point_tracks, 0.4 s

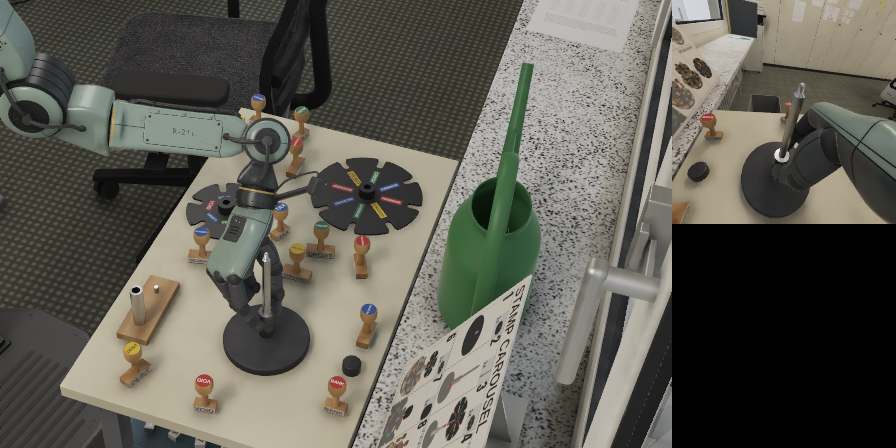R -109 137 1624, 28 85 45, -67 51 -54, 9, tips 18 37 148, 21 76 150, 8 54 76, -13 52 68. Camera 2032, 4 -71 -70
0: (238.6, 246.7, 1.570)
1: (270.3, 307.2, 1.632)
2: (257.0, 317.7, 1.616)
3: (0.018, 0.037, 0.148)
4: (0.021, 0.076, 0.150)
5: (0.008, 0.054, 0.076)
6: (-0.013, 0.052, 0.068)

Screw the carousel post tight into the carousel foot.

0: (251.3, 241.3, 1.577)
1: (271.2, 310.2, 1.627)
2: (259.2, 314.4, 1.620)
3: (0.022, 0.045, 0.146)
4: (0.022, 0.068, 0.148)
6: (-0.013, 0.051, 0.068)
